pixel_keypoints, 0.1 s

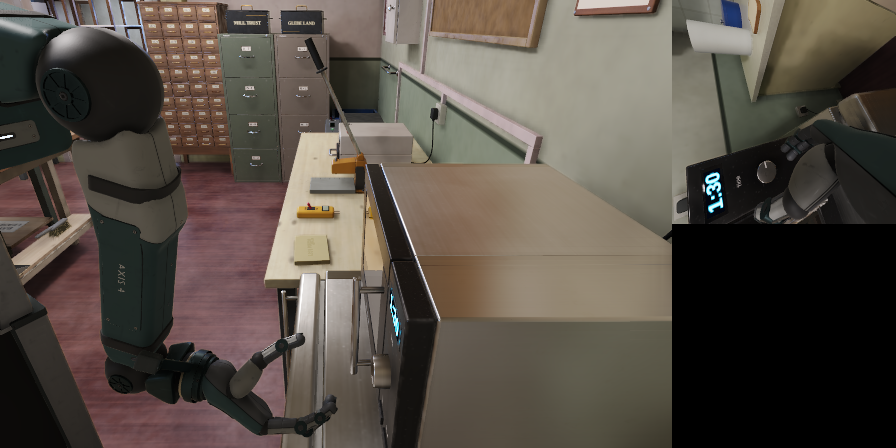R -32 191 491, 89 -45 0, 45 88 -13, 73, tips 15 2 124, 21 92 125, 5 88 125. Camera 1399, 1 -89 -46

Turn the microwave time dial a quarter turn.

R377787502444670501477777499t500500500i500500500m499505501
